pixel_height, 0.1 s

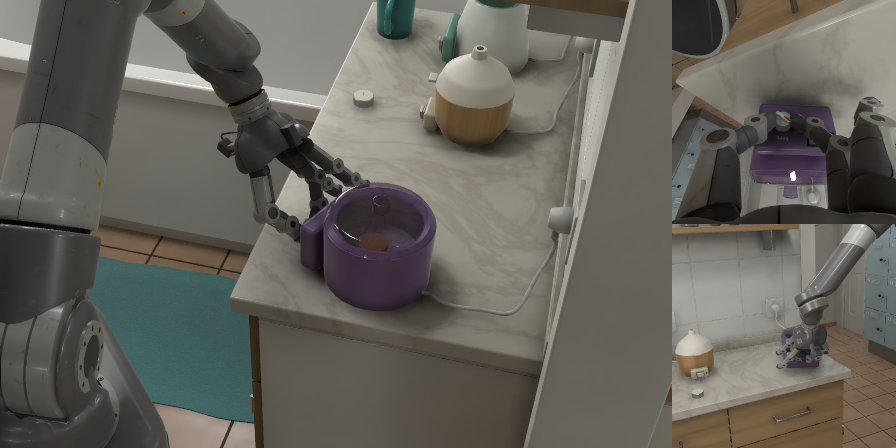R -25 964 1125, 42 85 -32, 61 -1 79, 16, tips 0 -22 175, 30 105 172, 0 17 177, -30 107 171. Camera 1014, 1 65 76, 100 -2 0

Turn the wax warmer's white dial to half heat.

R303220051516500488485t500520492i500504497m500472486r500501499
